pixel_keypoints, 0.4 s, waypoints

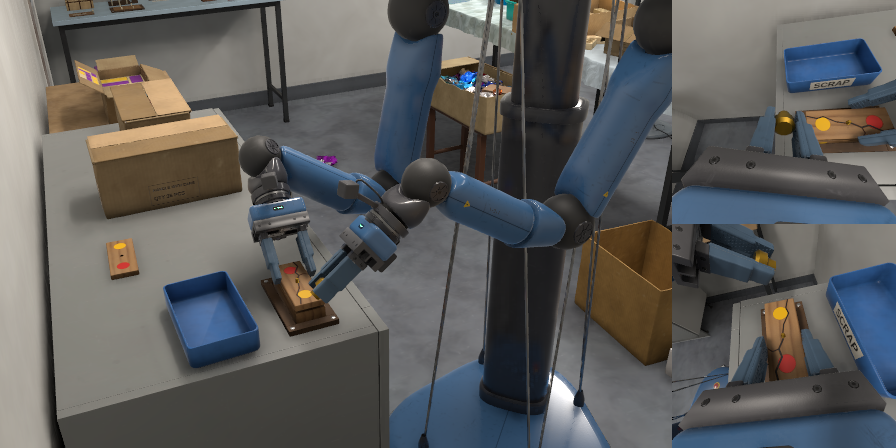R -71 79 1172, 29 89 -35, -94 19 -29, 49. L -21 97 1062, -70 71 0, -22 -22 95, 27. Base. Camera 1574, -4 -88 -47

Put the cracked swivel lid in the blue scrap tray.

R431457487467545486433557488 L541510500484588495488599505 B500500500
